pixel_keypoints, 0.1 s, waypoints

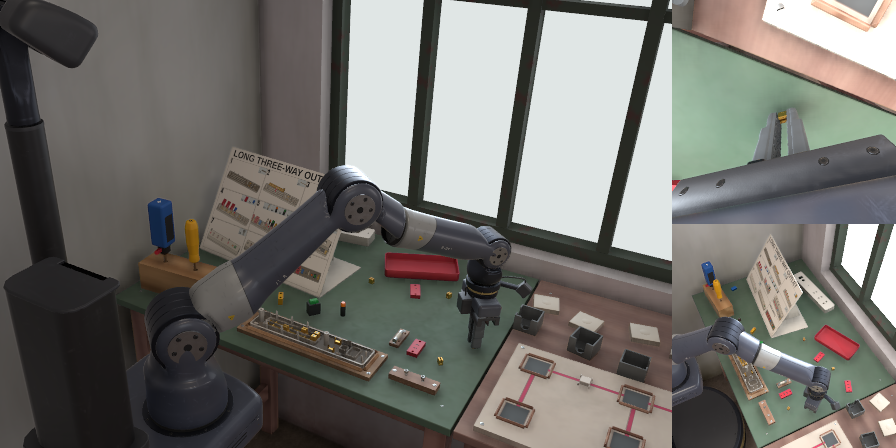R 295 246 1449, -3 89 45, 14 45 -88, 10. Base. Camera 882, 3 -89 -45

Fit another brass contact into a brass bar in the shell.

R644595498635662495638671501
